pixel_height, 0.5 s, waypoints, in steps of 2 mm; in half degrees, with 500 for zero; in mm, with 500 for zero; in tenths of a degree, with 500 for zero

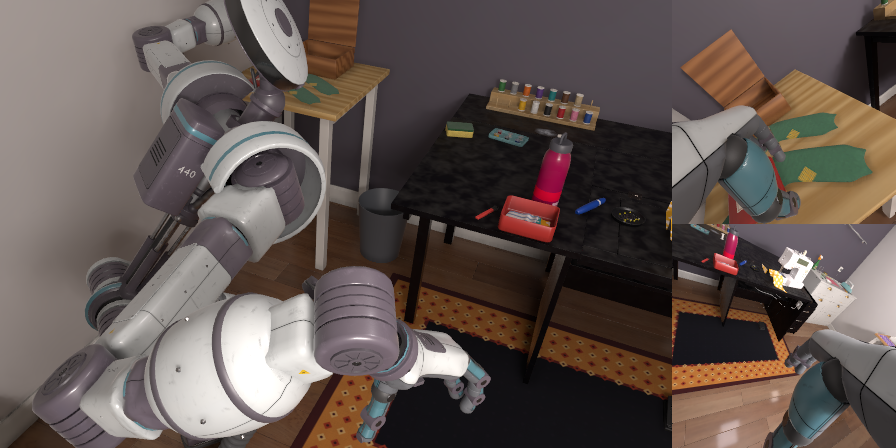R 131 610 473, 0 100 0, 90 0 43, 119, tips 21 -14 152, 30 130 154, 6 130 155. L -158 730 2151, 1 100 -2, -53 -1 -85, 30, tips 21 -23 153, 22 -94 155, 9 -54 93. Base. Camera 1643, 3 56 83, 100 -5 0

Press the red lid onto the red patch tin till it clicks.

R415409517500500500500t500500500i500500500 L268059441503486500499t500500500i500500500m500500500 B500500500
